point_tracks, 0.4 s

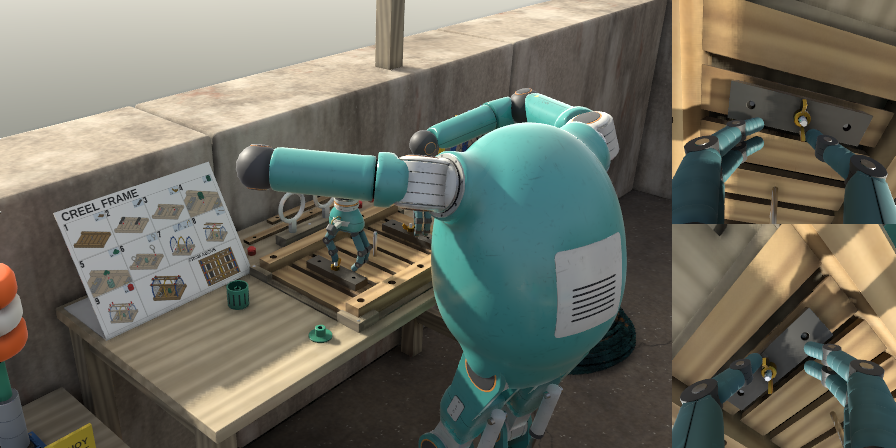R 225 6 2018, 0 90 44, 8 44 -89, 46, tips 0 -33 146, 12 30 147, -12 30 146. L 26 90 1849, 0 89 45, -84 -24 49, 46, tips 0 33 146, 12 -30 147, -12 -30 147. Base. Camera 955, 0 -90 -44
0: (420.5, 184.3, 1.965)
1: (416.2, 219.8, 2.047)
2: (420.5, 230.6, 1.989)
3: (0.000, -0.033, 0.146)
4: (0.012, 0.030, 0.147)
5: (-0.012, 0.030, 0.146)
10: (345.6, 215.7, 1.795)
11: (334.4, 255.7, 1.865)
12: (356.8, 262.8, 1.833)
13: (0.000, 0.033, 0.146)
14: (0.012, -0.030, 0.147)
15: (-0.012, -0.030, 0.147)
base: (0.000, 0.000, 0.000)

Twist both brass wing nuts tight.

0: (412.0, 182.7, 1.984)
1: (408.1, 218.0, 2.066)
2: (412.0, 228.5, 2.009)
3: (0.000, -0.032, 0.146)
10: (333.9, 218.1, 1.794)
11: (323.4, 258.2, 1.863)
12: (345.2, 265.1, 1.832)
13: (0.000, 0.032, 0.145)
15: (-0.012, -0.029, 0.147)
